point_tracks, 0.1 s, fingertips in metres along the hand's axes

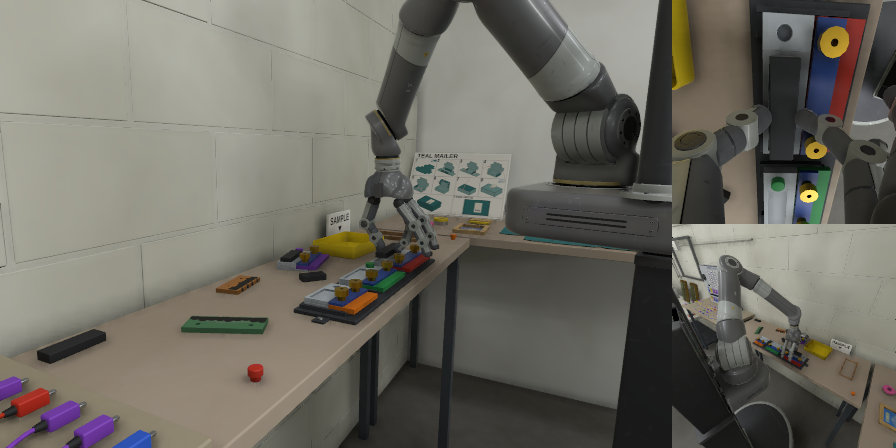R 129 46 1085, 5 97 22, 88 6 -46, 22, tips 0 -25 176, 30 100 173, 0 21 178, -30 101 174. Base. Camera 1085, 1 -99 -17
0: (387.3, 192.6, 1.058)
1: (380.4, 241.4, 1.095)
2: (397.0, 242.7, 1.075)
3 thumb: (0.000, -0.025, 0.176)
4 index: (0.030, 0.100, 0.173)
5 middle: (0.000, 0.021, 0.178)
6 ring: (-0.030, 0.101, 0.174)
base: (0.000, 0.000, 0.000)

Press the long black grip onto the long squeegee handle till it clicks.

0: (387.1, 192.7, 1.059)
1: (383.0, 241.7, 1.091)
2: (393.9, 242.6, 1.078)
3 thumb: (0.000, -0.020, 0.174)
4 index: (0.030, 0.101, 0.174)
5 middle: (0.000, 0.013, 0.175)
6 ring: (-0.030, 0.102, 0.173)
